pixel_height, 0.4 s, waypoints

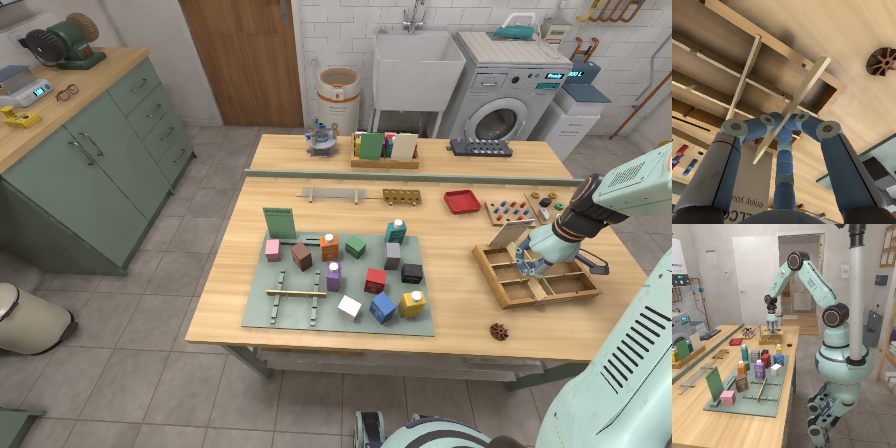R 486 599 332, 0 100 -1, -99 0 -11, 0, tips 0 -10 146, 6 4 145, -5 4 146. Base. Camera 683, 0 78 62, 100 0 0

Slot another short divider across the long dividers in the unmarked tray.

R525267076501499500504t500515492i483489488m516489488 B500500500
